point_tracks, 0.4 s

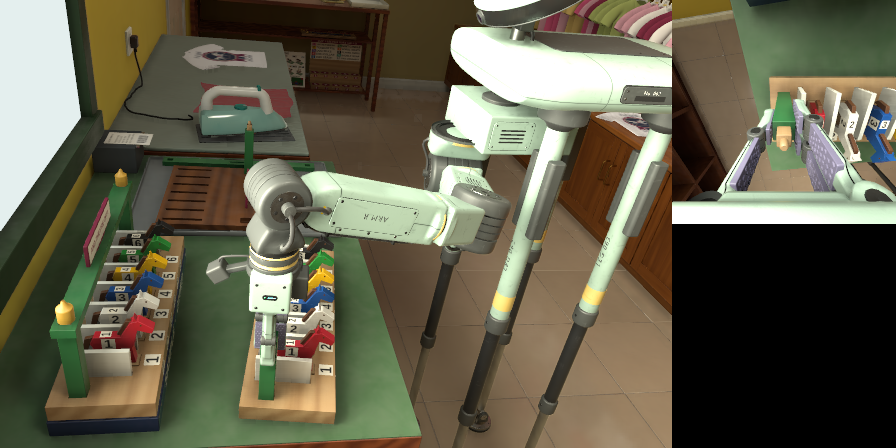R -95 174 792, -10 86 51, -1 -51 86, 22. Base. Camera 1524, 10 -86 -50
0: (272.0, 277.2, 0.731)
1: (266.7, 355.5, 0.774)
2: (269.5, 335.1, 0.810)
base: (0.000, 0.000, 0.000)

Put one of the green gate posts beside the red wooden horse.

0: (271.3, 284.3, 0.736)
1: (266.5, 359.1, 0.783)
2: (268.6, 343.5, 0.810)
